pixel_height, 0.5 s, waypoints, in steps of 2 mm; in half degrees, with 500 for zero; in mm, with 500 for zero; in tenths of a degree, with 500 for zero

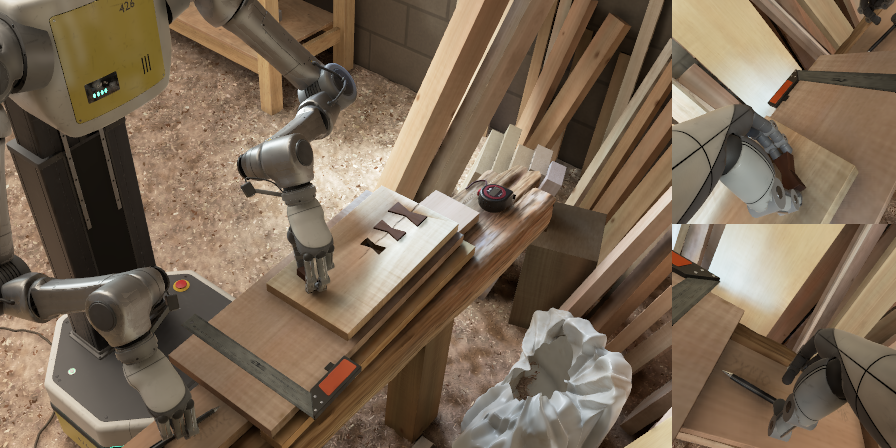R -250 1088 694, 0 100 0, 61 0 -79, 11, tips 17 32 122, 18 70 124, 7 47 80, -11 43 71. L -47 1056 1002, -1 100 0, -45 0 89, 45, tips 13 -19 134, 26 -80 136, 7 -80 136, -11 -44 72. Base. Camera 1893, 1 68 74, 100 -1 0

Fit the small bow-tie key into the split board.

R178423402500500500499t500501499i500500500m500500500r500500500 L310265429500498500483t502477495i499512498m500512497r500500495 B500500500
